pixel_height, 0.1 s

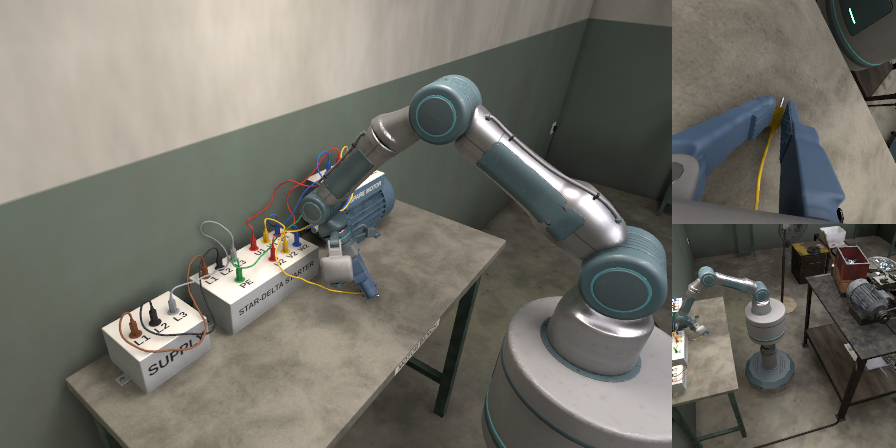R 112 713 869, 52 82 -26, -5 -27 -96, 13. Base. Camera 731, 2 52 86, 100 -4 0

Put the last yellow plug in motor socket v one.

R369290019504479485500 B500500500
